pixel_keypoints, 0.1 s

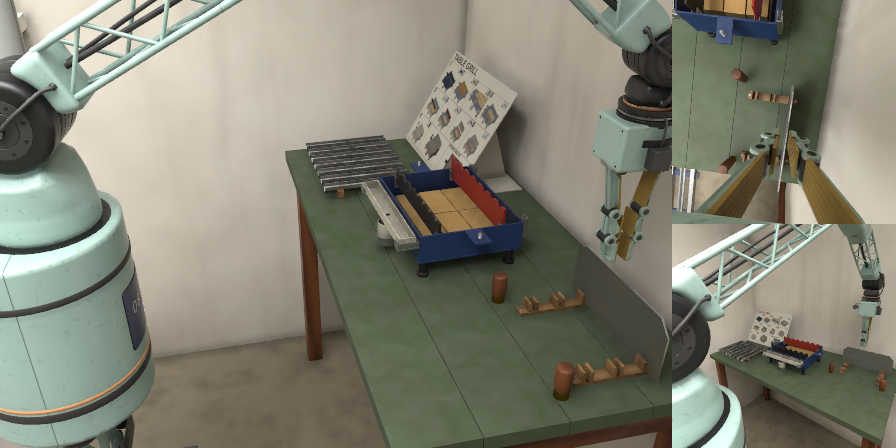R 490 38 1166, 2 87 50, 98 -12 17, 17. Base. Camera 795, -3 -87 -49

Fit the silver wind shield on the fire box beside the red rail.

R799454491776548491796544491 B500500500
